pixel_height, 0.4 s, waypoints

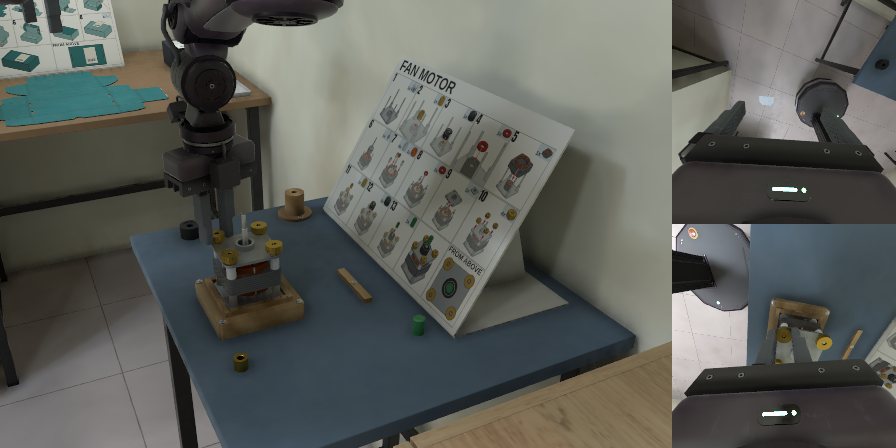R -161 433 825, 0 100 0, 75 0 66, 21. L -515 236 1242, 0 100 0, 66 0 -76, 110. Base. Camera 546, 0 46 89, 100 0 0

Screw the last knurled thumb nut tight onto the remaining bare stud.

R215230112501593499479 L041019309500500500500 B500500500
